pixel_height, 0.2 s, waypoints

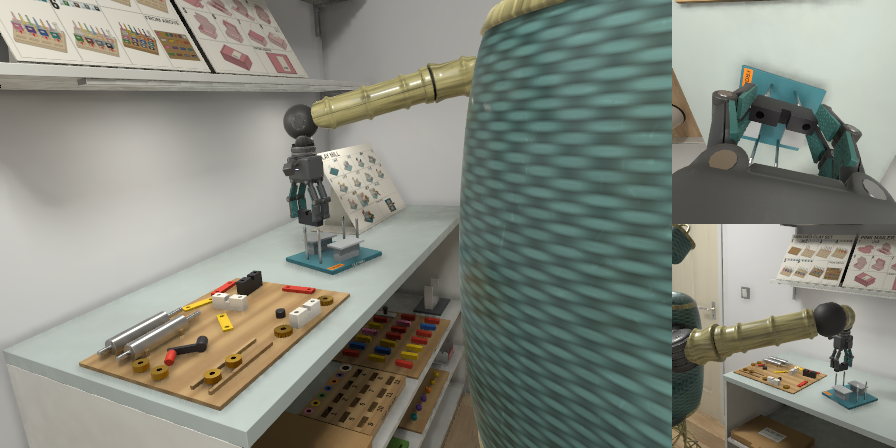R -87 249 1138, 0 100 0, -70 0 72, 75. Base. Camera 395, -2 24 97, 100 7 0

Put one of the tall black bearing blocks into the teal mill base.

R309216135500500500490
